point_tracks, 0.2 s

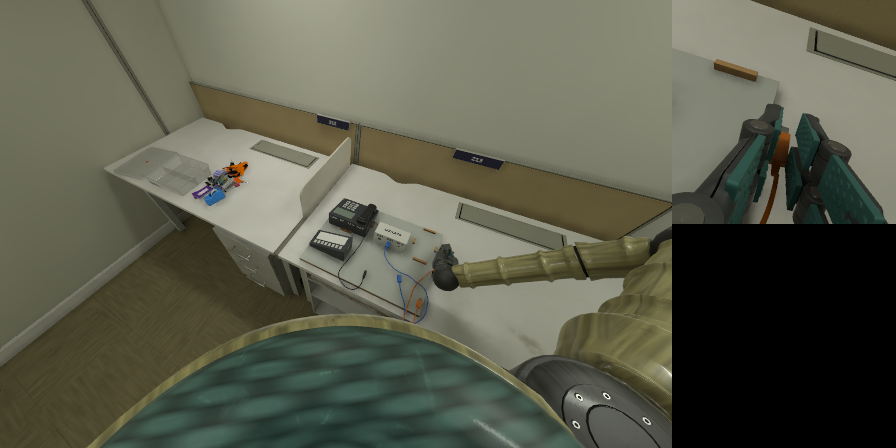R 469 121 969, 40 -27 87, 89 35 -30, 15. Camera 898, 0 -64 -77
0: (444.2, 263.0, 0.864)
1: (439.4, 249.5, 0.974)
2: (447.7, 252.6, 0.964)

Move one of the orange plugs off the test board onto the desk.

0: (448.2, 268.7, 0.868)
1: (445.2, 255.4, 0.975)
2: (450.0, 257.2, 0.969)
